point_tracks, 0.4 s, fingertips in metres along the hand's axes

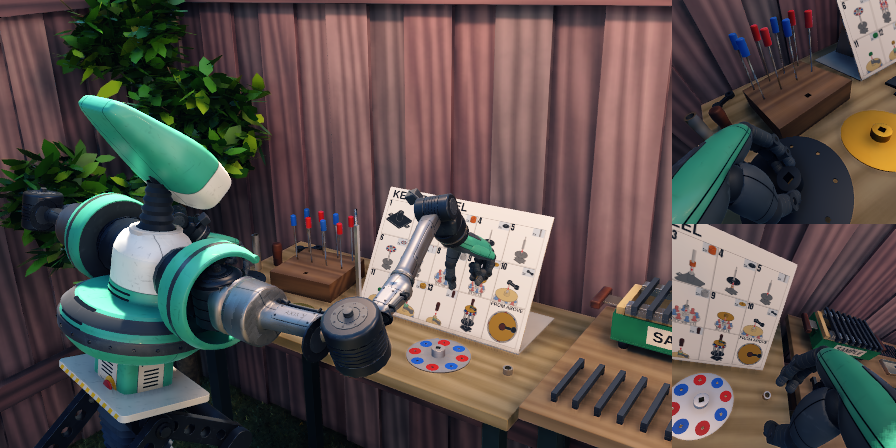R 261 114 1477, -3 87 49, 89 -20 42, 41, tips 15 19 124, 23 75 126, 6 75 125, -10 40 66, -22 40 59. L -266 136 1965, 31 95 6, -75 28 -60, 24, tips 15 -27 124, 24 -65 126, 6 -66 125, -10 -41 57, -22 -41 51. Base. Camera 888, -5 -93 -36
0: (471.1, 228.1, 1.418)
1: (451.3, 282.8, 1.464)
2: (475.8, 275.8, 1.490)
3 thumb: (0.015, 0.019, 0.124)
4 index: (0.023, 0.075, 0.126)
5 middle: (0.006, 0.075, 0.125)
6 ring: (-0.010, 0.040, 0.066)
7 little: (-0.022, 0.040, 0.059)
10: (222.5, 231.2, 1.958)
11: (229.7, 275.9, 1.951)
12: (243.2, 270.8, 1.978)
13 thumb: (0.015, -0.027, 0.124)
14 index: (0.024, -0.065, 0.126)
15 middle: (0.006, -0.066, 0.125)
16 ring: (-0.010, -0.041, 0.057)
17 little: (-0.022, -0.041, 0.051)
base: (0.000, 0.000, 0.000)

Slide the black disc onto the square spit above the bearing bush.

0: (471.4, 228.4, 1.418)
1: (451.5, 283.0, 1.465)
2: (475.9, 276.1, 1.490)
3 thumb: (0.016, 0.019, 0.124)
5 middle: (0.006, 0.074, 0.125)
6 ring: (-0.010, 0.040, 0.065)
10: (241.8, 207.3, 1.898)
11: (250.4, 252.8, 1.895)
12: (259.8, 249.8, 1.911)
13 thumb: (0.018, -0.052, 0.115)
14 index: (0.021, -0.052, 0.122)
15 middle: (0.006, -0.054, 0.120)
16 ring: (-0.010, -0.043, 0.056)
17 little: (-0.021, -0.041, 0.051)
